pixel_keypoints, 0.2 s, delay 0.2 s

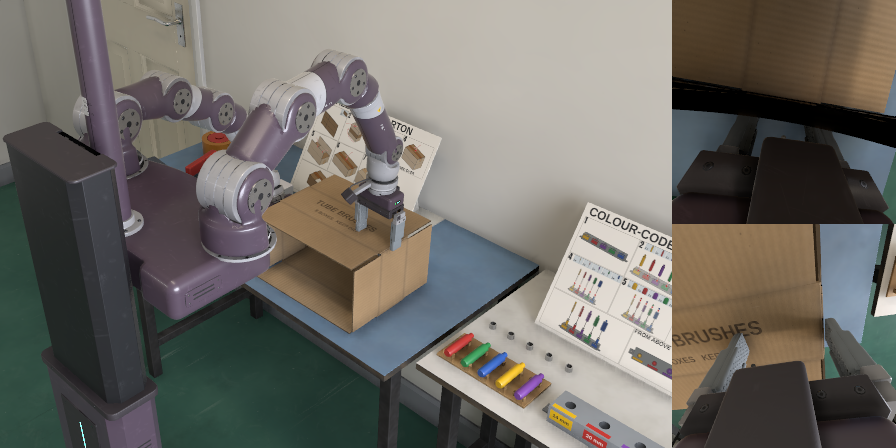R 95 23 1933, -3 83 56, 71 41 -57, 94. L -121 52 2201, 31 92 23, -69 38 -61, 55. Base. Camera 2014, 0 -84 -54

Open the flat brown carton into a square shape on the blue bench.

R544448501522500502561533499 L429447501432522500456503502
